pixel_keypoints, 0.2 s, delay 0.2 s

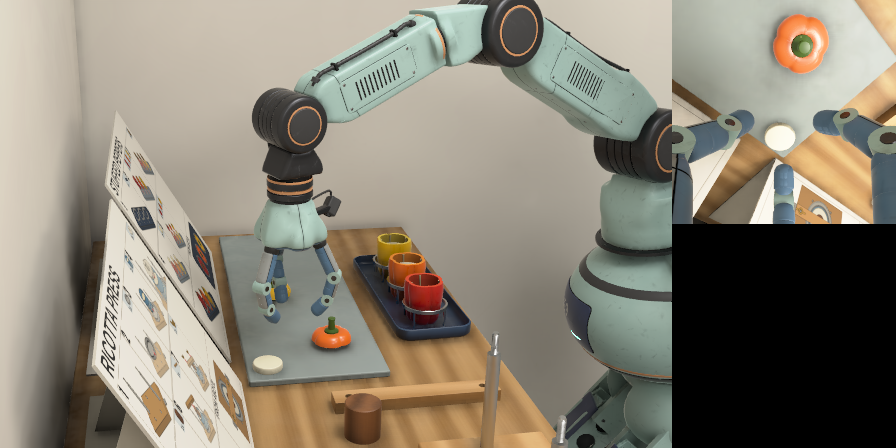R -60 107 1268, -1 94 33, 40 31 -86, 54, tips 0 -35 147, 30 17 146, -30 17 147. Camera 616, 2 -94 -33

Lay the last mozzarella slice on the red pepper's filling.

R436505479426616481447651478t500500500i500500500m500500500
